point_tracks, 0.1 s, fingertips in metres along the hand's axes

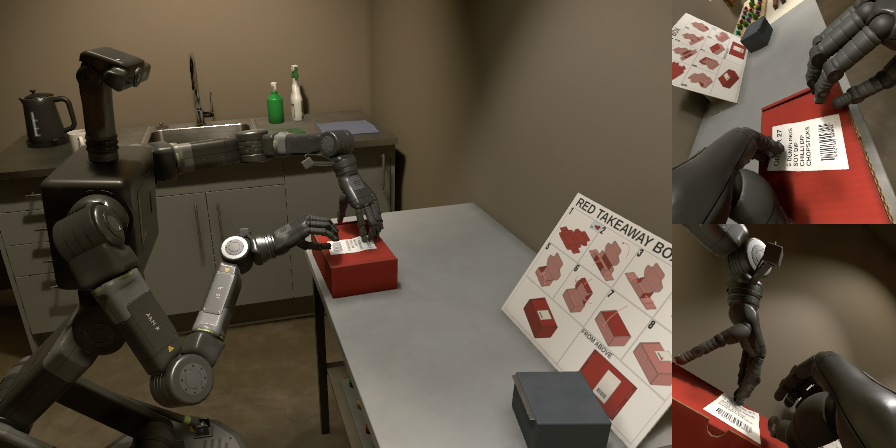R -16 37 1304, 85 31 42, 44 -86 -26, 18, tips 15 30 125, 21 63 125, 4 64 126, -13 63 121, -28 66 109. L 45 11 1407, -2 88 48, -57 -40 71, 96, tips 15 12 123, 21 -102 125, 4 -104 125, -13 -106 121, -28 -104 102. Base. Camera 1530, -3 -92 -40
0: (283.3, 222.6, 1.254)
1: (324.7, 245.0, 1.309)
2: (331.6, 231.6, 1.299)
3 thumb: (0.015, 0.030, 0.125)
4 index: (0.021, 0.063, 0.125)
5 middle: (0.004, 0.064, 0.126)
6 ring: (-0.013, 0.063, 0.121)
7 little: (-0.028, 0.066, 0.109)
10: (354.4, 184.9, 1.350)
11: (339.4, 218.4, 1.448)
12: (366.3, 236.8, 1.366)
13 thumb: (0.015, 0.012, 0.123)
14 index: (0.021, -0.102, 0.125)
15 middle: (0.004, -0.104, 0.125)
16 ring: (-0.013, -0.106, 0.121)
17 little: (-0.028, -0.104, 0.102)
base: (0.000, 0.000, 0.000)

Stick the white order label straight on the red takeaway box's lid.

0: (295.8, 217.6, 1.231)
1: (332.0, 245.1, 1.294)
2: (340.5, 231.8, 1.289)
3 thumb: (0.015, 0.031, 0.125)
5 middle: (0.004, 0.064, 0.125)
10: (355.6, 188.6, 1.354)
11: (339.2, 220.4, 1.454)
12: (366.0, 240.3, 1.374)
13 thumb: (0.015, 0.013, 0.123)
14 index: (0.021, -0.107, 0.123)
15 middle: (0.002, -0.102, 0.127)
16 ring: (-0.013, -0.106, 0.122)
17 little: (-0.029, -0.105, 0.102)
